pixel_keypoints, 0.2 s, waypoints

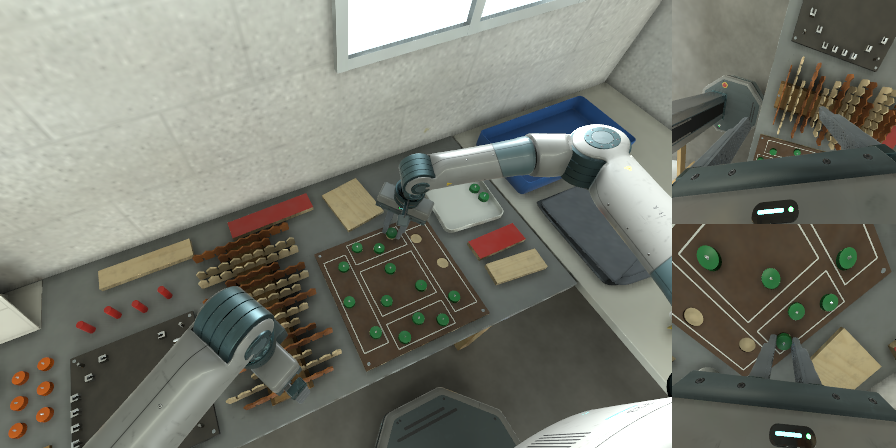R 158 19 983, -7 49 87, -90 -41 16, 28. L -109 254 626, 3 53 85, -76 -54 36, 128. Base. Camera 880, -3 -53 -85

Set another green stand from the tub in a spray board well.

R565475502561513503549505501 L424689500 B500500500
